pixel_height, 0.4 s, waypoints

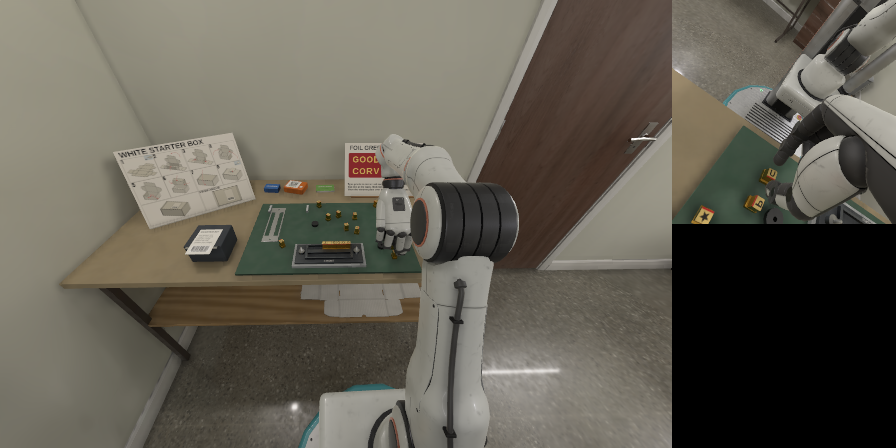R 194 524 513, 0 100 7, 4 7 -100, 10, tips 22 44 176, 28 88 178, 3 62 106, -14 57 94, -30 55 85. Base. Head -3 40. Camera 590, 0 64 77, 100 0 0

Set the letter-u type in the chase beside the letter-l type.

R394250045500501500494t500504500i503496500m499500500r500501499l500500499 B500500500 E502501
